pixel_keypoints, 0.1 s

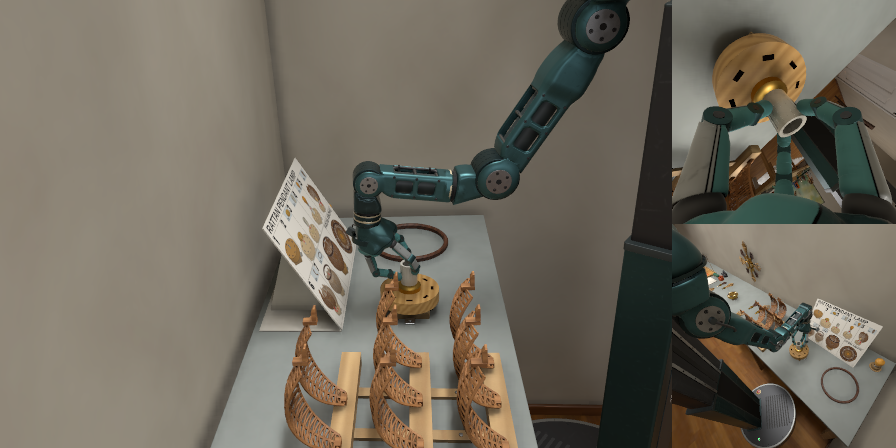R 160 101 1461, 63 65 43, 76 -63 -16, 34, tips 0 -25 151, 22 13 152, -22 13 152. Base. Camera 855, -7 -89 -44

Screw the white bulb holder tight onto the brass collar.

R537514500561573500577554500t500499500i500500500m500500500
